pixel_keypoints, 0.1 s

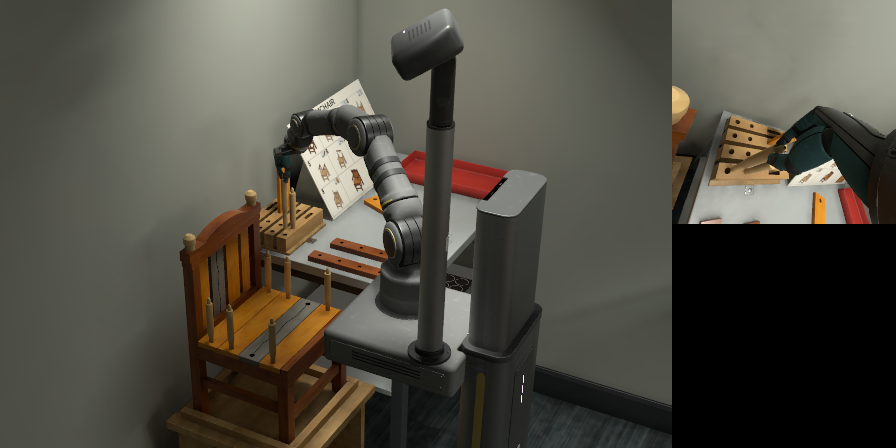R -138 -124 2876, 0 88 47, -49 -41 77, 5, tips 13 26 104, 13 50 105, 6 38 53. Base. Camera 1782, 0 -88 -47

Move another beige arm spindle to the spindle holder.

R446372502448436503445433501t502513496i502488496m500500500
